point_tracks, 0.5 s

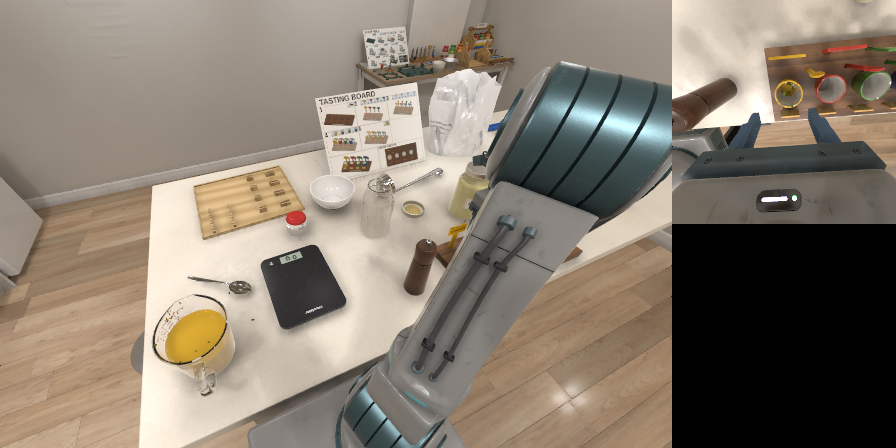R 346 19 671, 1 73 69, 92 -28 28, 69. Base. Head -24 44. Camera 642, 0 -72 -69
0: (503.2, 189.8, 0.588)
1: (468.1, 236.6, 0.659)
2: (497.5, 225.8, 0.683)
base: (0.000, 0.000, 0.000)
head: (-0.418, 0.767)

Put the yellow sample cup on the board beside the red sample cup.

0: (516.9, 163.2, 0.529)
1: (476.3, 217.6, 0.599)
2: (508.1, 206.7, 0.625)
